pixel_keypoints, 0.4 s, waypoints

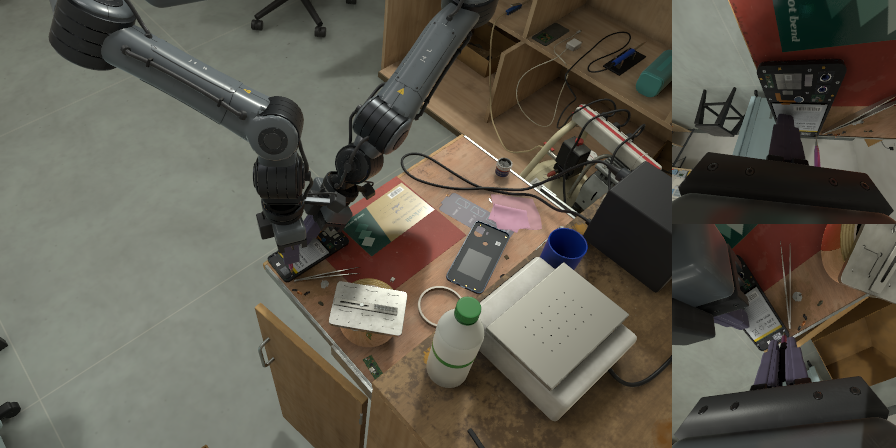R -83 52 1039, 1 61 79, 29 76 -58, 11. L -65 28 1129, -51 67 54, 37 74 -56, 0. Camera 1696, -1 -60 -80

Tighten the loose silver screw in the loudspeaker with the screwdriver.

R447483506455539502449550510 L497457502468527500464512503
